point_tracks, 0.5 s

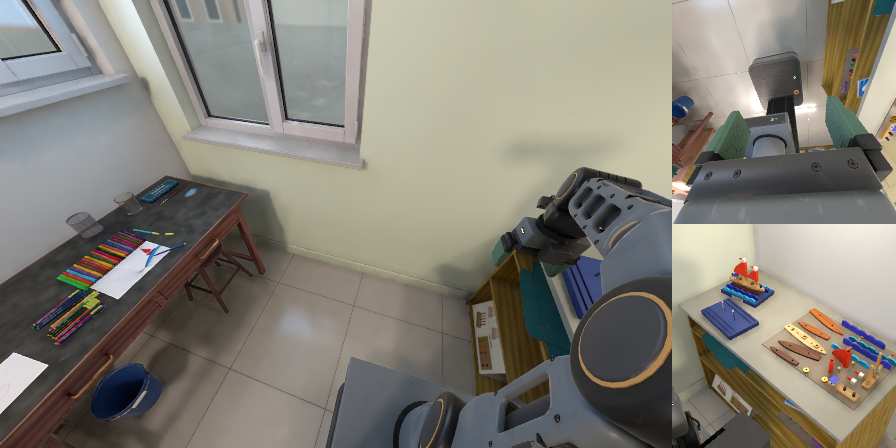R 415 83 495, 0 70 71, 96 20 -19, 94. Base. Camera 1555, 0 -70 -71
0: (562.2, 222.5, 0.409)
1: (494.6, 254.9, 0.506)
2: (552.5, 266.7, 0.484)
base: (0.000, 0.000, 0.000)

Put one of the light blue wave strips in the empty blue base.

0: (563.2, 222.4, 0.409)
1: (495.3, 254.8, 0.505)
2: (553.4, 266.7, 0.483)
base: (0.060, -0.008, -0.280)
